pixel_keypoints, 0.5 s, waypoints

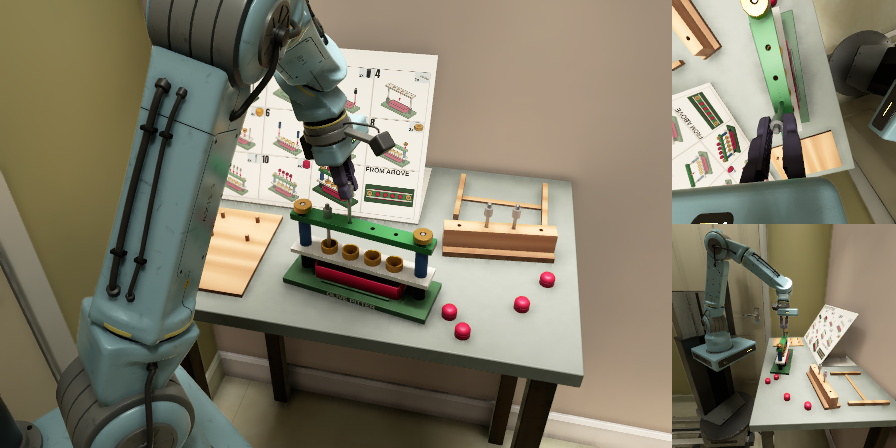R 15 -52 939, 26 82 51, -43 57 -70, 13. Base. Camera 736, -3 -79 -62

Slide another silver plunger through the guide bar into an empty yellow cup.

R489383535516473537503500527 B500500500
